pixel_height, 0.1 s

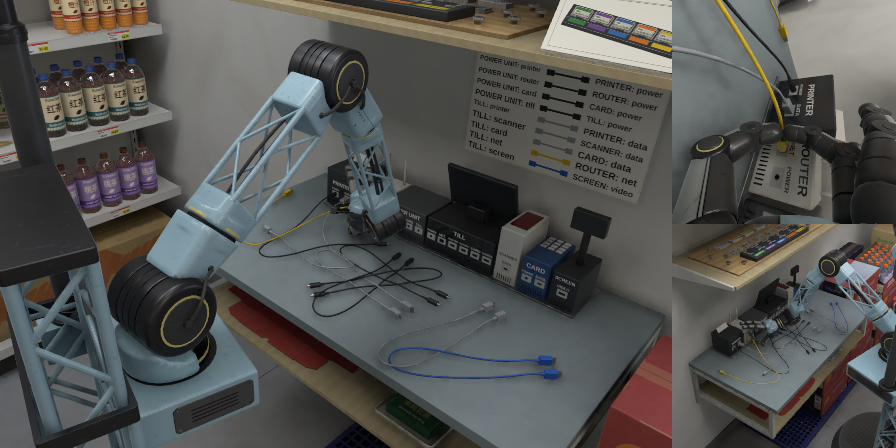R 67 790 1516, -24 33 91, 13 -92 37, 0, tips 0 -14 158, 30 104 172, 0 8 160, -30 104 172. Base. Camera 851, 1 49 87, 100 -2 0

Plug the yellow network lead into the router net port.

R356205060500495502500t500505497i500504498m500493496r500504498 B500500500
